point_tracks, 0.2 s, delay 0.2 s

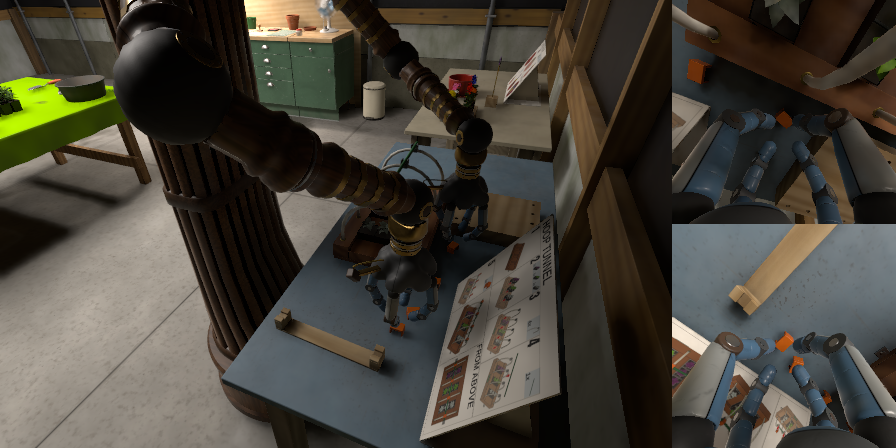R 141 190 816, 4 81 59, 43 -54 72, 42, tips 0 -31 179, 31 0 179, 0 31 179, -30 0 179. L 340 20 1040, 4 81 58, -71 -39 59, 41, tips 0 30 179, 30 0 179, 0 -31 179, -31 0 179. Base. Camera 1510, -4 -81 -58
0: (402.5, 268.8, 0.745)
1: (394.2, 319.0, 0.793)
2: (402.9, 299.0, 0.838)
3: (0.000, -0.031, 0.179)
4: (0.031, 0.000, 0.179)
5: (0.000, 0.031, 0.179)
6: (-0.030, 0.000, 0.179)
10: (462.3, 193.4, 0.970)
11: (445.9, 225.7, 1.058)
12: (465.6, 234.4, 1.022)
13: (0.000, 0.030, 0.179)
14: (0.030, 0.000, 0.179)
15: (0.000, -0.031, 0.179)
16: (-0.031, 0.000, 0.179)
base: (0.000, 0.000, 0.000)

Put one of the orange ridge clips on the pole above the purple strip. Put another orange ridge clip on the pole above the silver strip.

0: (400.3, 282.5, 0.769)
1: (393.2, 329.5, 0.819)
2: (400.8, 311.7, 0.859)
3: (0.000, -0.025, 0.179)
4: (0.025, 0.000, 0.179)
5: (0.000, 0.026, 0.179)
6: (-0.025, 0.000, 0.179)
10: (459.7, 205.5, 0.993)
11: (444.7, 236.6, 1.079)
12: (461.9, 244.5, 1.047)
13: (0.000, 0.024, 0.179)
14: (0.025, 0.000, 0.179)
15: (0.000, -0.026, 0.179)
16: (-0.026, 0.000, 0.179)
